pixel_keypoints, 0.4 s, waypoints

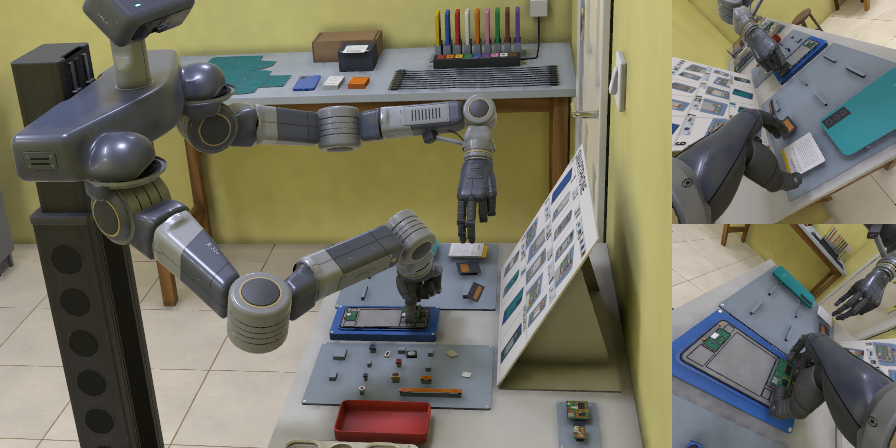R 137 162 1805, 8 91 40, 15 -41 90, 26, tips 16 19 107, 16 75 108, 6 43 69, -10 42 61, -22 40 55. L 271 10 2025, 7 92 38, 22 -38 90, 65, tips 15 -7 124, 24 -87 126, 6 -87 125, -10 -41 66, -22 -39 60. Base. Camera 895, -8 -91 -40

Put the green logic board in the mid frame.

R572545500574642502576625499t500502500i501497500m500500500r500500500l500500500 L630422500634493501629519499t500500500m500500500r500500500l500500500 B501499500
